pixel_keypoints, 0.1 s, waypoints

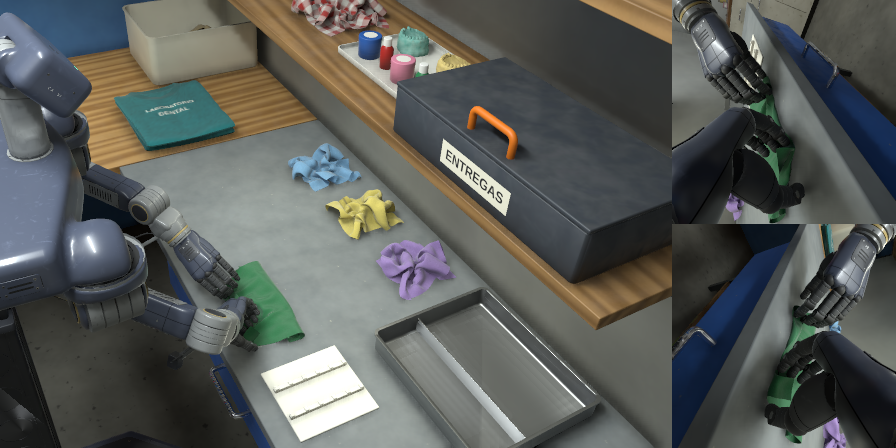R -183 235 1491, 47 51 72, -39 -61 69, 41, tips 15 19 124, 21 75 126, 4 74 125, -12 75 122, -27 77 109. L -262 136 1612, 47 51 72, -48 -53 70, 48, tips 15 -15 124, 21 -79 125, 4 -79 125, -13 -79 121, -28 -80 109. Base. Camera 1126, 4 -79 -62

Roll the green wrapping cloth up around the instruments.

R379631497417687496408653499t500499500i500500499m500500500r500499500l500500499 L350547503376572504388601501t500501500i500500500m500500500r500500500l500500500 B500500500
